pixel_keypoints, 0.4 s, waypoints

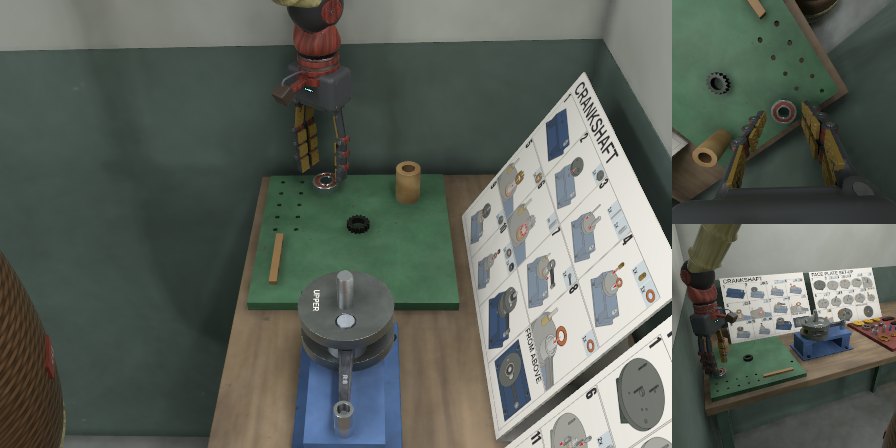R -20 -102 1178, 4 78 63, -78 -37 50, 58. Camera 743, -4 -77 -64

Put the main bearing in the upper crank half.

R485336516506439516471415515
